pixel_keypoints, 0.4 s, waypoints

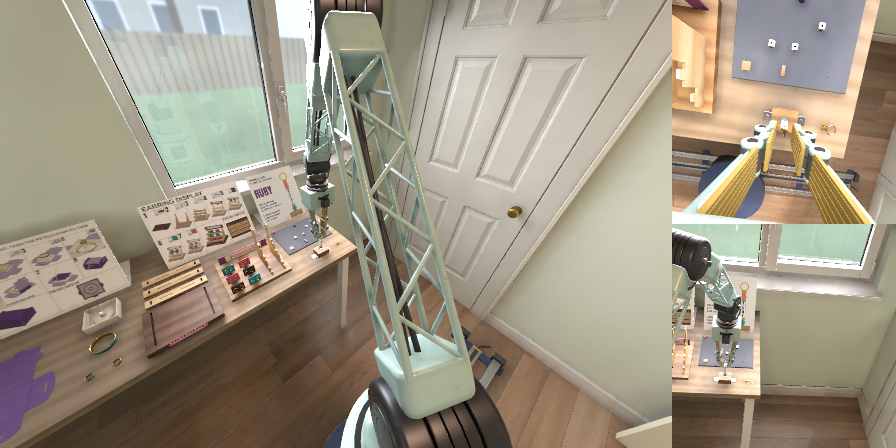R -74 41 1043, 0 80 60, 78 -38 50, 26. Base. Camera 790, 0 -80 -60

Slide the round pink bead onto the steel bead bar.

R482473486479509487487503488 B500500500
